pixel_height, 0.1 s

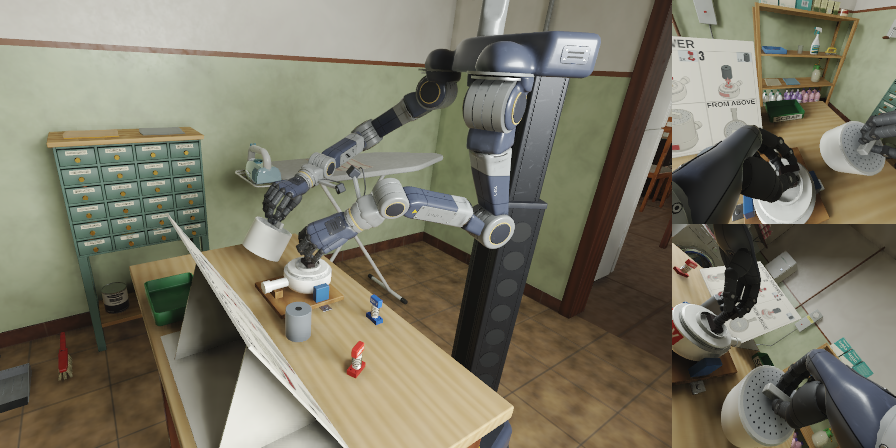R -147 403 1004, -47 82 -33, -28 -50 -82, 9, tips 15 33 125, 20 57 126, 4 57 126, -12 50 122, -27 53 109. L -44 408 855, -34 76 55, 84 -1 54, 6, tips 17 -37 124, 29 -56 125, 5 -59 125, -13 -53 122, -28 -55 110. Base. Camera 536, 2 38 93, 100 -5 0

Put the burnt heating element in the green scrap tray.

R275218133500500500491t502516495i500487495m500494497l500501500 L308239143500500501494t503465481i491519492m500511495r500500500l500501500 B500500500
